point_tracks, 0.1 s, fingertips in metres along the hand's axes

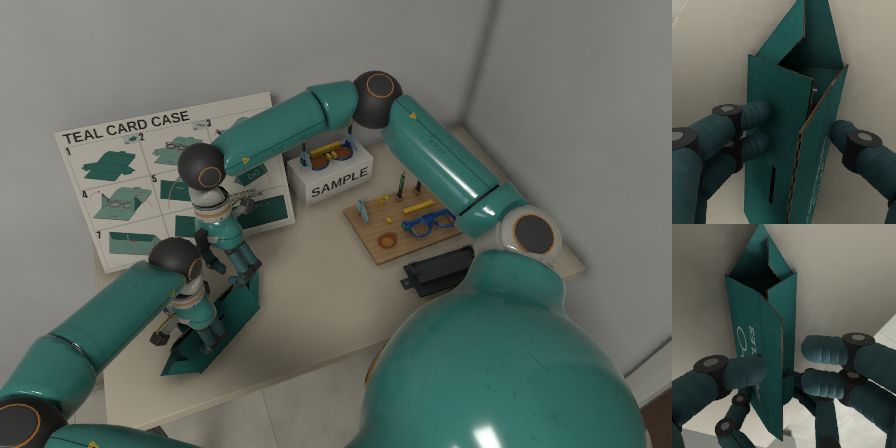R -192 95 876, 4 77 64, 85 30 -42, 20, tips 0 -19 129, 12 18 130, -12 18 130. L -247 204 874, -6 64 77, -86 -43 29, 38, tips 0 39 146, 12 -16 146, -12 -17 146. Base. Camera 852, 3 -65 -76
0: (216.4, 224.2, 0.800)
1: (221.0, 271.3, 0.884)
2: (237.7, 278.9, 0.867)
3 thumb: (0.000, -0.019, 0.129)
4 index: (0.012, 0.018, 0.130)
5 middle: (-0.012, 0.018, 0.130)
10: (187.8, 301.6, 0.783)
11: (186.7, 327.9, 0.883)
12: (211.6, 343.7, 0.866)
13 thumb: (0.000, 0.039, 0.146)
14 index: (0.012, -0.016, 0.146)
15 middle: (-0.012, -0.017, 0.146)
base: (0.000, 0.000, 0.000)

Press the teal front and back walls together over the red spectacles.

0: (210.8, 222.3, 0.805)
1: (215.7, 269.3, 0.889)
2: (232.1, 277.0, 0.872)
5 middle: (-0.012, 0.017, 0.130)
10: (189.0, 303.6, 0.786)
11: (187.2, 328.9, 0.886)
12: (211.4, 344.5, 0.871)
13 thumb: (0.000, 0.038, 0.146)
15 middle: (-0.012, -0.016, 0.146)
